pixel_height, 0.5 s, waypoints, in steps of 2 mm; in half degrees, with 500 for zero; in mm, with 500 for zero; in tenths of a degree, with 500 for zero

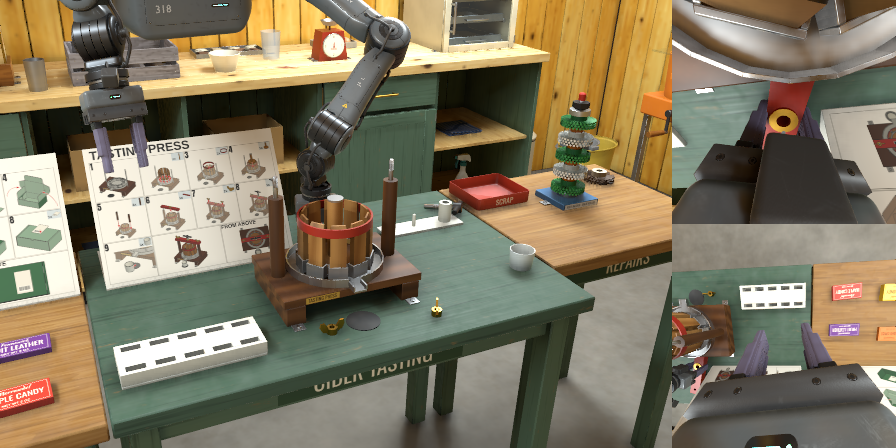R -350 392 1074, 18 94 -30, -85 -1 -53, 47. L -40 719 1419, 0 100 0, -99 0 -10, 44. Base. Camera 1518, 0 42 91, 100 -1 0

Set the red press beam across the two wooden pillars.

R124162563 L307222406500500500490 B500500500
